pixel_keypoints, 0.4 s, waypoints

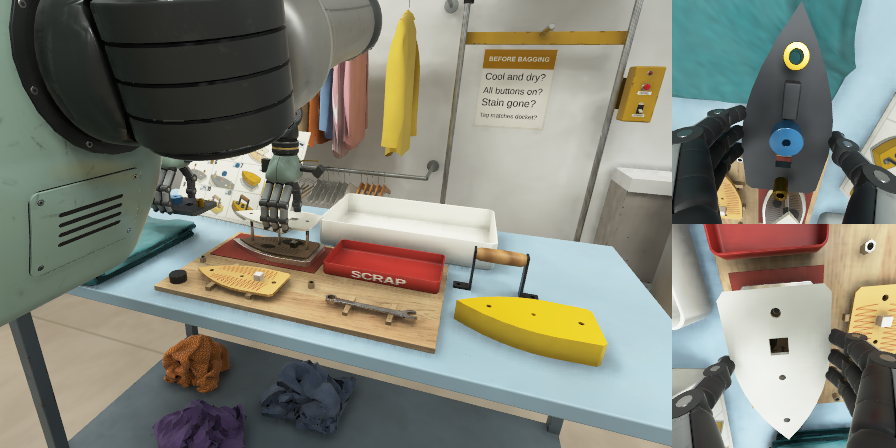R -115 -17 912, -3 94 33, -32 30 -90, 98, tips 0 -62 144, 23 53 146, 0 54 146, -23 52 147. L -397 -57 980, -2 95 31, 32 -29 90, 89, tips 0 56 145, 23 -46 147, 0 -50 147, -23 -52 147. Base. Camera 417, 3 -94 -35

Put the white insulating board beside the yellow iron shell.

R457413487466481481447501494t500540497i500478499m500478499r500479499 L336391498353456492328470506t500461496i500521498m500521499r500519499 B500500500
